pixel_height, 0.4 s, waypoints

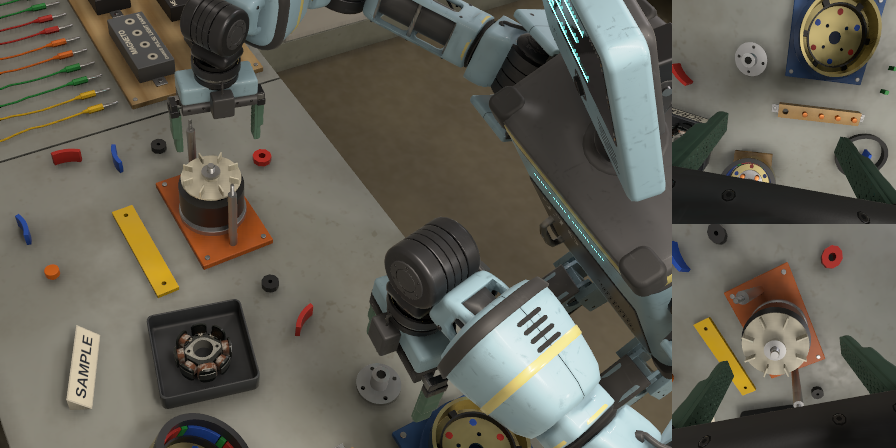R -107 860 886, -1 100 1, 94 1 34, 110. L 146 812 466, -1 100 0, 41 1 -91, 110. Base. Camera 1029, 7 76 64, 100 -9 0

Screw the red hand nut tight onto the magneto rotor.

R252108150500443499439 L398366218500500500500 B500500500
